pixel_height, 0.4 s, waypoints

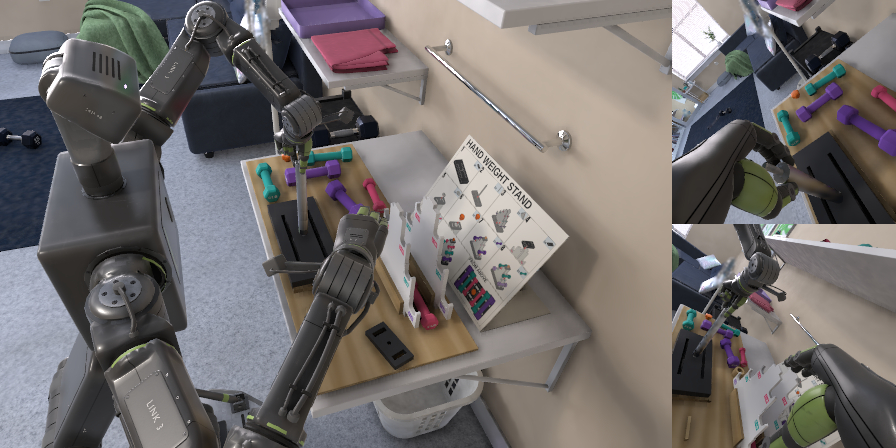R 28 596 608, 10 88 46, 17 -47 87, 96, tips 15 -12 123, 21 106 124, 4 106 125, -13 107 122, -28 104 102. L -88 682 997, 0 100 1, 29 1 -96, 16, tips 14 -32 123, 23 -63 125, 5 -64 125, -10 -43 56, -22 -42 51. Base. Camera 953, 0 66 75, 100 1 0

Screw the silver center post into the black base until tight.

R353251357t500500500r500500500 L299164269500500500485t507462480i497522490m500519491r500501500l500500500 B500500500
